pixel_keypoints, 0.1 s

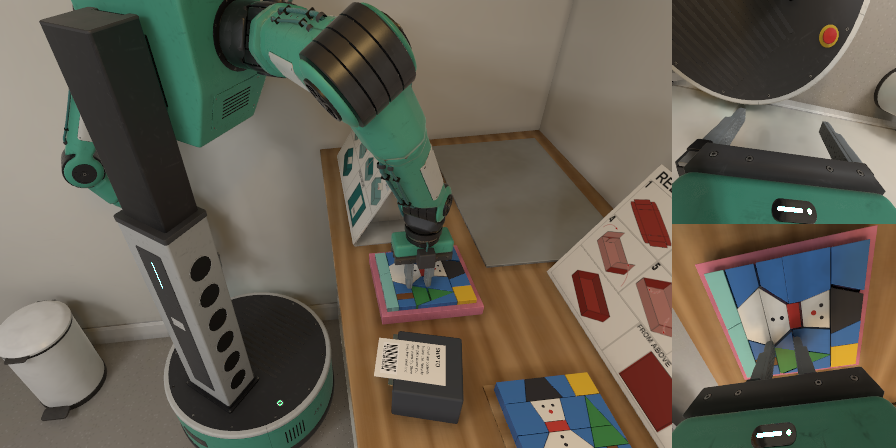R 170 117 927, 5 77 63, 99 -10 4, 28. L -472 177 1594, 5 78 63, -99 12 -7, 110. Base. Camera 1593, -5 -77 -63

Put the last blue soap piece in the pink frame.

R585518500567585500594580501 L359535500349576500386569500 B500500500
